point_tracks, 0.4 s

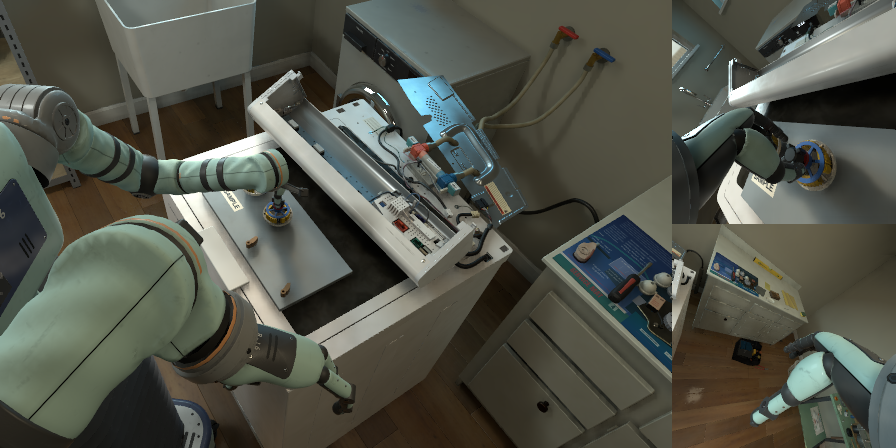R -46 150 441, -11 62 77, 99 14 3, 81, tips 13 -10 103, 18 89 104, 3 90 105. L -136 -65 1163, -9 64 76, -6 76 -65, 23, tips 13 -14 104, 13 -64 105, 5 -36 62. Base. Camera 969, 11 -62 -77
0: (290.7, 327.4, 0.348)
1: (229.9, 380.7, 0.439)
2: (339.6, 394.9, 0.442)
3: (0.013, -0.010, 0.103)
4: (0.018, 0.089, 0.104)
5: (0.003, 0.090, 0.105)
10: (278.4, 158.7, 1.072)
11: (277.2, 202.4, 1.149)
12: (279.6, 189.4, 1.177)
13: (0.013, -0.014, 0.104)
14: (0.013, -0.064, 0.105)
15: (0.005, -0.036, 0.062)
base: (0.000, 0.000, 0.000)

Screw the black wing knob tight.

0: (290.5, 330.5, 0.347)
1: (229.5, 383.0, 0.438)
2: (339.4, 397.3, 0.441)
10: (278.2, 161.4, 1.070)
11: (278.5, 203.0, 1.152)
12: (276.0, 192.4, 1.173)
13: (0.013, -0.020, 0.104)
14: (0.013, -0.057, 0.105)
15: (0.005, -0.036, 0.061)
